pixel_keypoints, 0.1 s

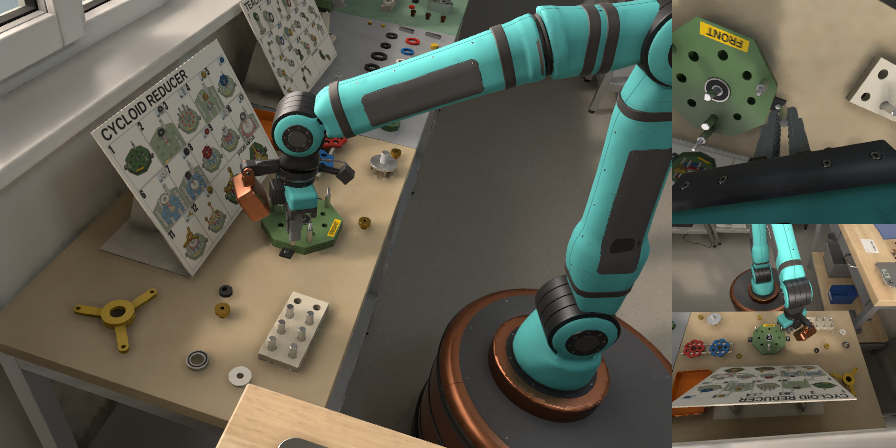R -78 13 1004, -10 76 64, 29 64 -72, 11. Camera 1465, 10 -76 -64

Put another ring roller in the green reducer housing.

R450408544447480538449490546
